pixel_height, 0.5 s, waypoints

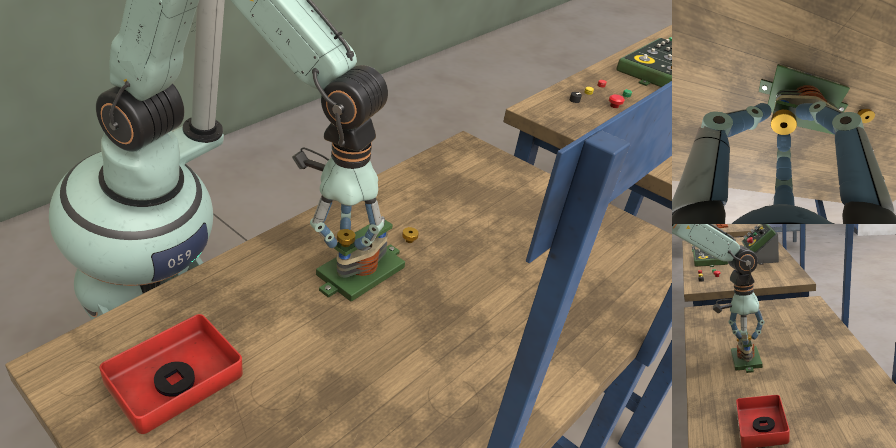R 48 685 852, 0 100 0, 87 -1 50, 34, tips 0 -25 147, 21 12 146, -22 13 147. Base. Camera 791, 3 61 79, 100 -5 0

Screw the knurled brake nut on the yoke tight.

R345234106499376500491t500505500i496498500m504498500 B500500500
